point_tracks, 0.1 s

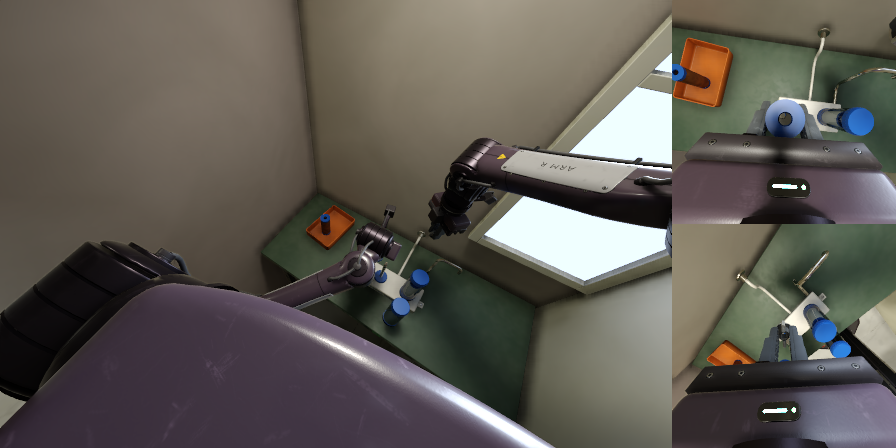R 295 25 669, 0 57 82, 22 80 -55, 14. L 140 68 697, 26 15 95, 85 43 -30, 39. Base. Camera 850, 0 -57 -82
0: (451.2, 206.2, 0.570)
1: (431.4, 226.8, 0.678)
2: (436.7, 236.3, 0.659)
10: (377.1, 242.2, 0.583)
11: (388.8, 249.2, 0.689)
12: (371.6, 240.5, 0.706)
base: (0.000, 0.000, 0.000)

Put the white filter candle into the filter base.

0: (451.4, 206.2, 0.570)
1: (432.6, 228.7, 0.674)
2: (435.7, 234.3, 0.663)
10: (387.1, 245.6, 0.575)
11: (397.9, 252.9, 0.679)
12: (382.3, 243.9, 0.697)
